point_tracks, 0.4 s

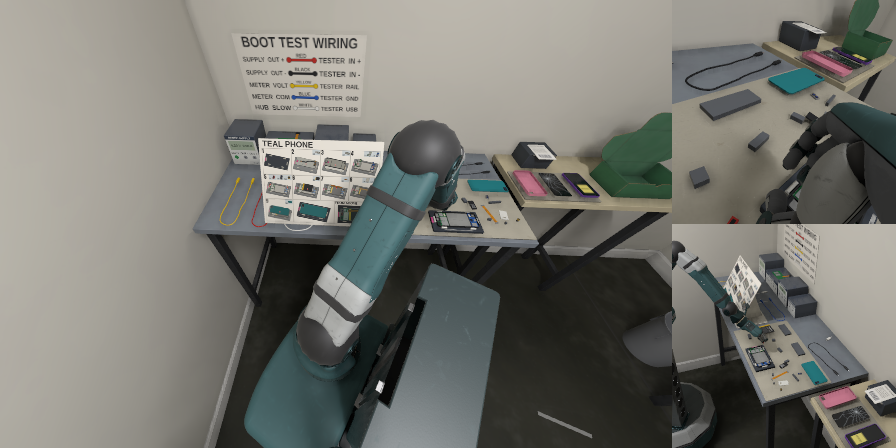R 366 -75 887, -13 23 96, 95 -26 19, 13, tips 17 27 106, 18 67 108, 7 44 75. Base. Head -59 50. Camera 1540, 0 -64 -77
0: (452.5, 191.4, 0.771)
1: (429.1, 204.0, 0.884)
2: (436.9, 201.9, 0.890)
3: (0.017, 0.027, 0.106)
4: (0.018, 0.067, 0.108)
5: (0.007, 0.044, 0.075)
base: (0.000, 0.000, 0.000)
head: (-1.035, 0.874)

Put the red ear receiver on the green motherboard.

0: (452.4, 191.4, 0.772)
1: (429.1, 204.0, 0.884)
2: (436.8, 201.9, 0.890)
3: (0.017, 0.028, 0.106)
4: (0.017, 0.066, 0.107)
5: (0.007, 0.044, 0.074)
base: (0.059, -0.002, -0.067)
head: (-1.033, 0.875)
